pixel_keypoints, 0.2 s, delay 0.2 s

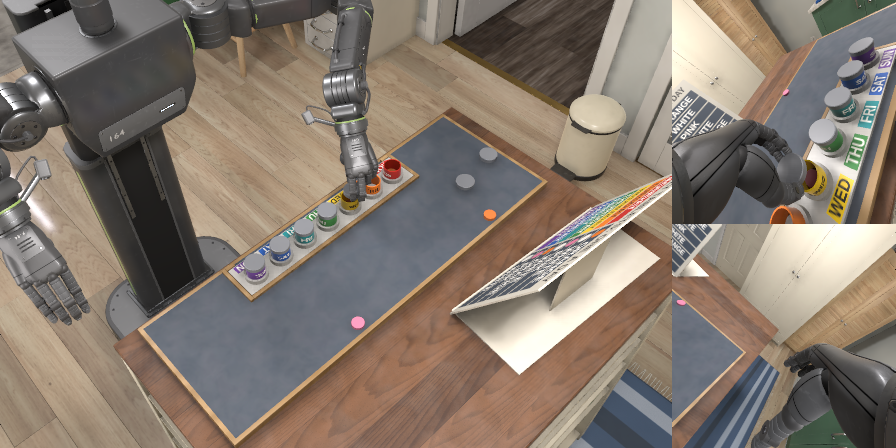R -386 91 963, 3 62 78, 67 57 -48, 81, tips 13 -10 103, 18 89 104, 3 90 105, -11 90 102, -24 88 86. L 35 -71 1363, 4 63 78, -25 -75 62, 33, tips 13 -15 104, 20 -61 105, 6 -61 105, -8 -34 48, -18 -34 44. Camera 1106, -3 -63 -78

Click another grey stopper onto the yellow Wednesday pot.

R198518500213562500247627500 L512384506511437502516457509t501482496i499509498m500509497r499498498l500499499
